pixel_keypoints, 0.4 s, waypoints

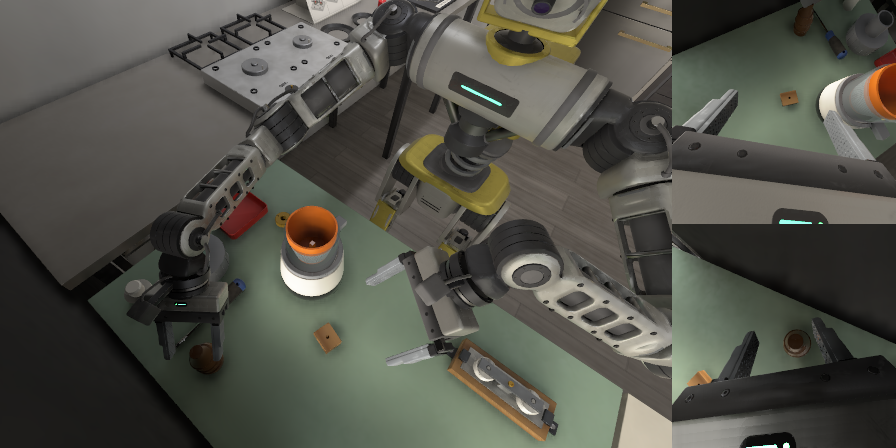R -238 212 506, -6 95 32, -100 -5 -5, 68. L 74 140 454, -64 51 57, -18 -83 53, 110. Base. Camera 696, 6 -55 -83

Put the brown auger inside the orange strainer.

R353604575385691569335689570 L616590500 B500500500
